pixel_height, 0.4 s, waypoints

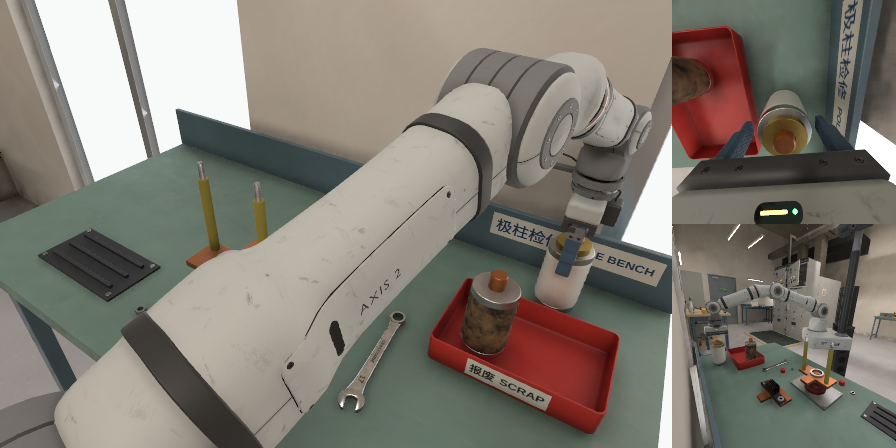R 396 472 611, 0 100 -1, 56 0 83, 88. Base. Camera 594, 0 56 83, 100 0 0

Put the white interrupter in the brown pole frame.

R569252121500499499472 B500500500
